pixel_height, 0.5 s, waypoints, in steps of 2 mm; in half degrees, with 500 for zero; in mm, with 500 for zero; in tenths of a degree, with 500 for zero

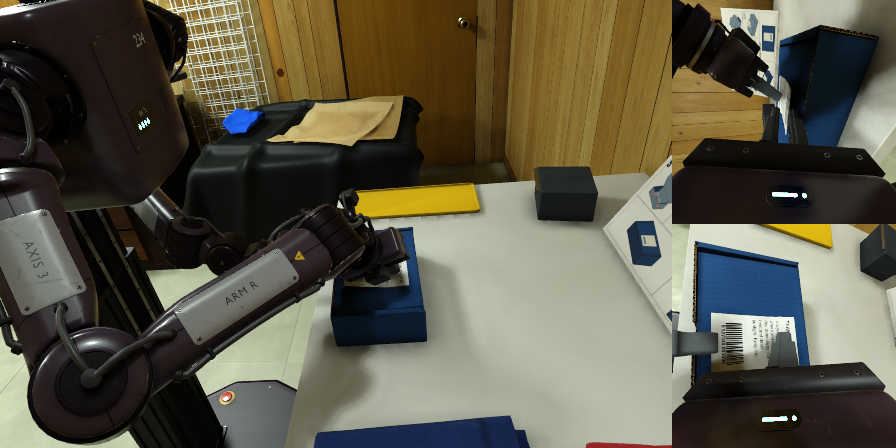R 24 517 638, 35 75 55, 92 -38 -7, 0. L -67 513 646, 96 26 -6, -25 97 2, 12. Base. Camera 1405, -8 54 84, 99 15 0

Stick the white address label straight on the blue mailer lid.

R390267443499500501500 L321263451500500501500 B500500500
